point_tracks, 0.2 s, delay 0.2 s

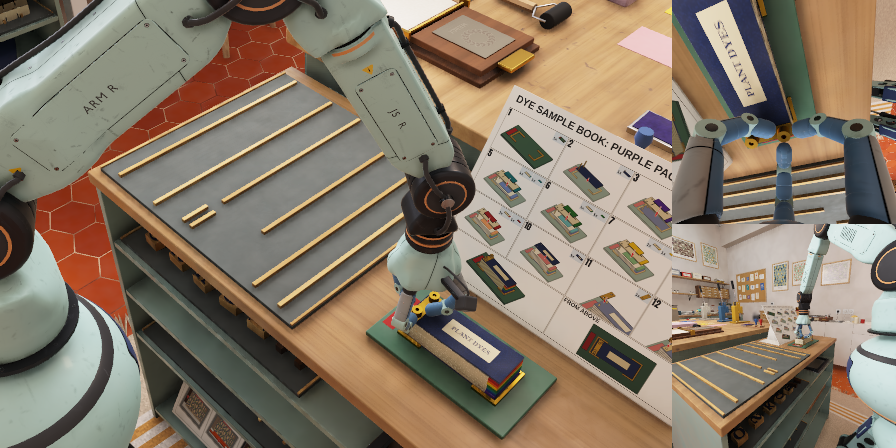R 112 124 1061, -3 71 70, -100 -3 -1, 22, tips 0 -19 132, 16 9 132, -16 10 132. Base. Camera 880, 3 -72 -70
0: (424.9, 252.9, 0.977)
1: (430.4, 312.5, 1.061)
2: (400.6, 311.7, 1.061)
3: (0.000, -0.019, 0.132)
4: (0.016, 0.009, 0.132)
5: (-0.016, 0.010, 0.132)
base: (0.000, 0.000, 0.000)

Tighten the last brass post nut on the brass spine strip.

0: (424.9, 252.9, 0.977)
1: (425.7, 312.4, 1.061)
2: (405.3, 311.8, 1.061)
3: (0.000, -0.013, 0.132)
4: (0.011, 0.007, 0.132)
5: (-0.011, 0.007, 0.132)
